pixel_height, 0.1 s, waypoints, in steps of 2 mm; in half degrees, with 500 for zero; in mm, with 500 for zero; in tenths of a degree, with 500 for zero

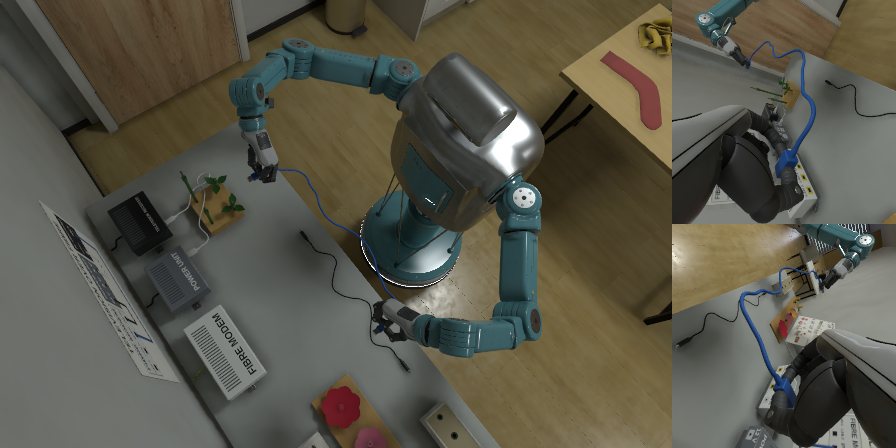R -141 1078 566, -31 91 -29, 62 -4 -78, 5, tips 18 33 107, 18 59 108, 7 45 62. L 167 1074 176, -36 90 -24, 62 4 -79, 4, tips 18 -33 107, 21 -59 109, 6 -45 62. Base. Camera 2182, 5 93 38, 100 -6 0

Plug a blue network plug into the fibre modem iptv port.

R257176552500502500495t500510494i502489493m500500500 L380327554500498500496t501490495i499512492m500500501 B510490500
